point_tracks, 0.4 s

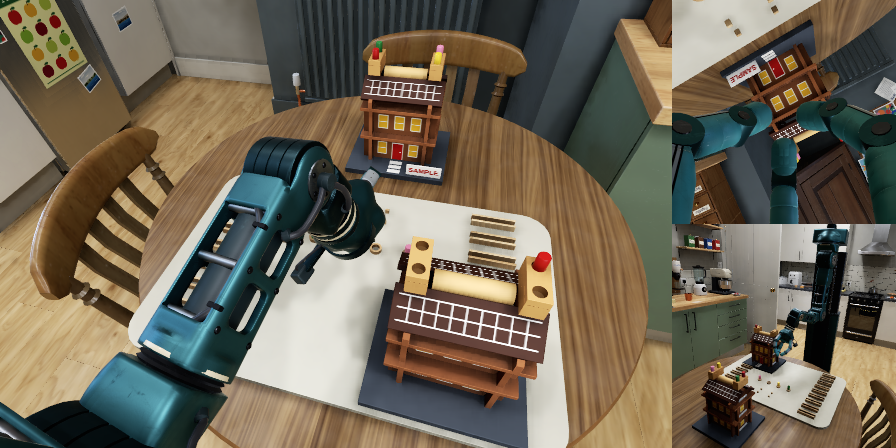R 28 -37 581, 17 -25 95, -42 -89 -15, 20, tips 0 -18 152, 16 9 152, -16 9 152. Base. Camera 588, -5 -67 -74
0: (341.4, 216.9, 0.466)
1: (359.6, 210.4, 0.584)
2: (348.2, 185.8, 0.577)
3: (0.000, -0.018, 0.152)
4: (0.016, 0.009, 0.152)
5: (-0.016, 0.009, 0.152)
base: (0.000, 0.000, 0.000)

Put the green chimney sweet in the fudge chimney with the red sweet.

0: (340.9, 196.1, 0.500)
1: (345.3, 206.8, 0.621)
2: (325.1, 191.5, 0.619)
